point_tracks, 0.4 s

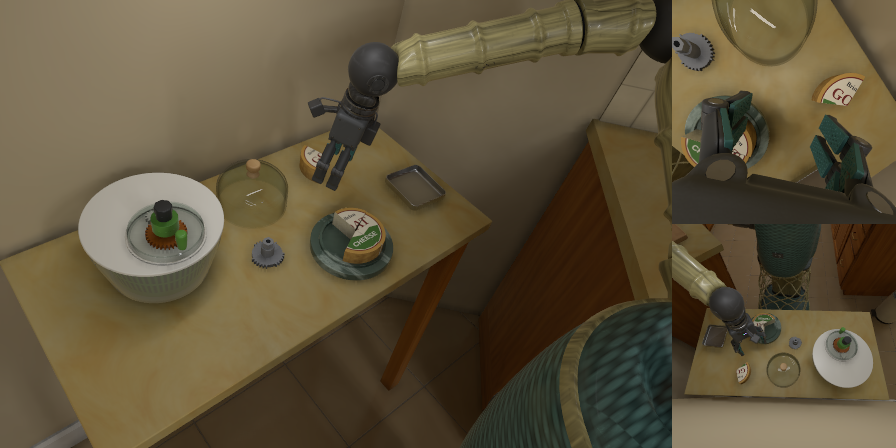R -4 -115 1053, -29 61 74, 32 -66 68, 86. Camera 1621, 14 -67 -73
0: (352.1, 118.9, 0.965)
1: (323.9, 181.1, 1.017)
2: (341.1, 149.4, 1.089)

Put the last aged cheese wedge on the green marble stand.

0: (346.2, 106.8, 0.995)
1: (319.6, 171.3, 1.036)
2: (322.8, 133.7, 1.117)
